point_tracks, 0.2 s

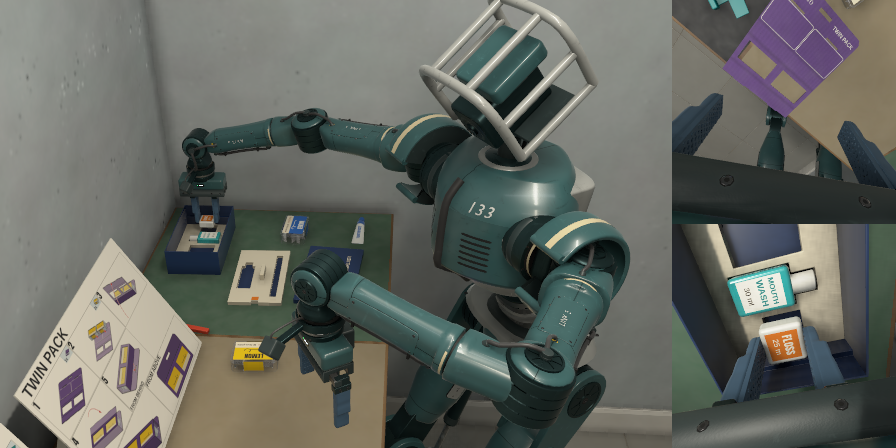R -330 -18 1917, 2 85 53, -100 -1 6, 37. L -19 247 1109, 2 84 54, -43 -48 76, 110. Base. Camera 1061, -2 -84 -54
0: (200.8, 174.9, 1.853)
1: (217.2, 216.3, 1.916)
2: (195.2, 216.0, 1.919)
10: (320.3, 327.6, 1.044)
11: (304.9, 362.5, 1.158)
12: (341.7, 419.7, 1.059)
base: (0.000, 0.000, 0.000)

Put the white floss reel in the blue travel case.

0: (201.4, 178.2, 1.858)
1: (210.5, 219.3, 1.922)
2: (202.6, 219.1, 1.923)
10: (320.4, 327.7, 1.044)
11: (305.0, 362.6, 1.158)
12: (341.8, 419.7, 1.059)
